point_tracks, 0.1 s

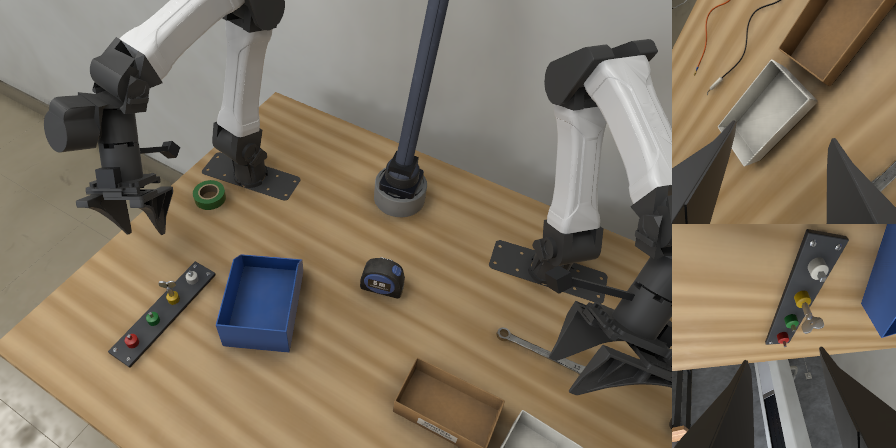R -310 6 924, 4 96 27, 99 1 -16, 56. L 306 192 753, -39 86 32, 3 -33 94, 75. Camera 841, 0 -63 -78
0: (134.4, 152.9, 0.892)
1: (122.5, 226.2, 0.930)
2: (166.1, 226.6, 0.918)
10: (615.4, 293.3, 0.714)
11: (554.0, 348.5, 0.798)
12: (579.1, 389.8, 0.708)

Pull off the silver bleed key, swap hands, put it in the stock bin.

0: (141.1, 159.7, 0.902)
1: (126.8, 233.6, 0.931)
2: (171.2, 233.1, 0.922)
10: (616.0, 294.1, 0.714)
11: (562.7, 352.8, 0.797)
12: (569.5, 385.9, 0.709)
